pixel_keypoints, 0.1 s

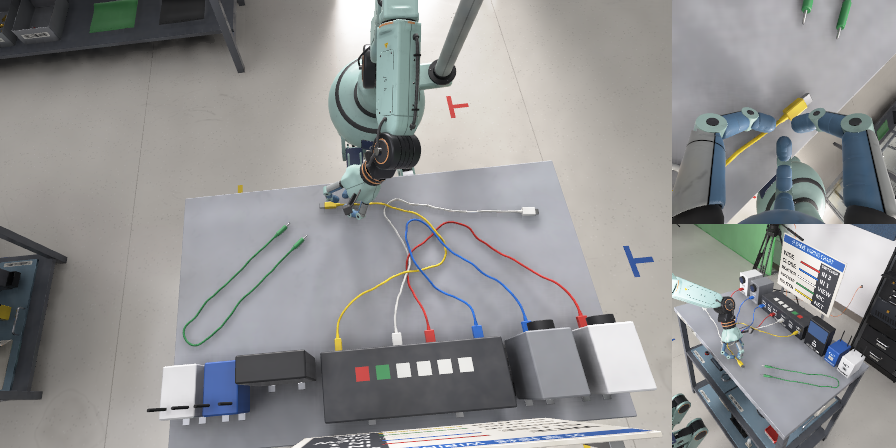R 13 -55 1028, -43 36 83, -49 -86 12, 20, tips 0 -19 132, 15 9 132, -16 9 132. Base. Camera 948, -7 -39 -92

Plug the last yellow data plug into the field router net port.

R525435504507479503497454503t500500500i501501501m500500501 B500500500
